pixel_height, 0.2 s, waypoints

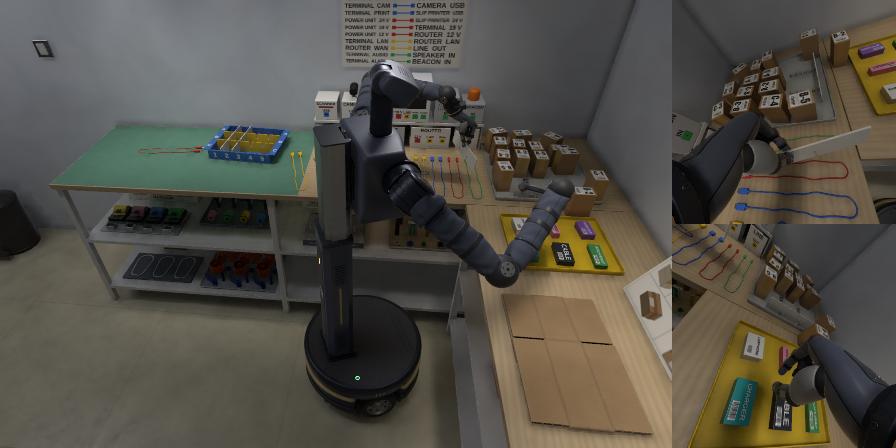R 675 936 1187, 4 100 4, 40 -5 91, 4, tips 16 33 125, 16 60 126, 6 44 74, -10 40 66, -21 39 60. L 510 893 1638, -5 96 -26, -96 -12 -25, 0, tips 15 -42 125, 17 -55 126, 7 -45 63, -10 -43 55, -22 -42 50. Base. Camera 1091, -2 62 78, 100 3 0

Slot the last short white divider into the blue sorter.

R541217156500500500499t500500500i500500500m500500500r500500500l500500500 L464143198t503490497i501511496m500501501r500500500l501500500 B500500571
